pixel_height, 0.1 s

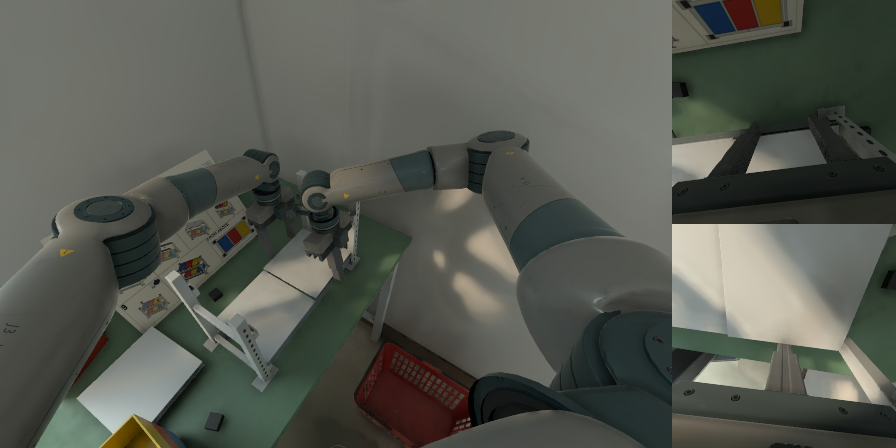R 7 626 441, 17 98 -11, 54 0 84, 0. L -158 626 545, 5 100 -3, 53 0 85, 81. Base. Head -26 45. Camera 700, 0 71 71, 100 0 0

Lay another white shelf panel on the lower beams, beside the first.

R335271075502500503500 L284245072498501497499 B500500500
